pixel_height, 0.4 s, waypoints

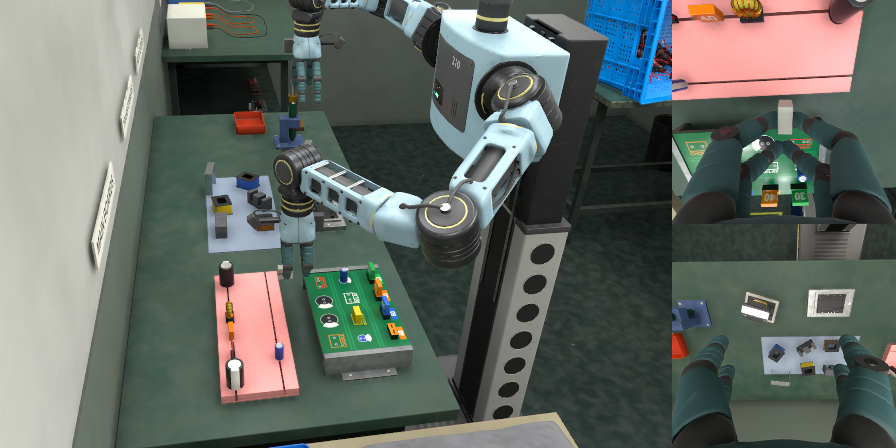R -51 549 1521, 0 100 0, 19 0 -98, 112, tips 19 -66 131, 19 66 131, -19 66 131, -19 -66 131. L -47 730 1019, -1 100 0, -13 -1 99, 8, tips 19 13 130, 19 -11 131, -19 -6 130, -19 4 130. Base. Camera 826, 2 52 85, 100 -4 0

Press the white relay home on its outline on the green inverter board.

R305088277500500500500 L324267096501405499492t500483492i500528484m500525483r500474482 B500500500
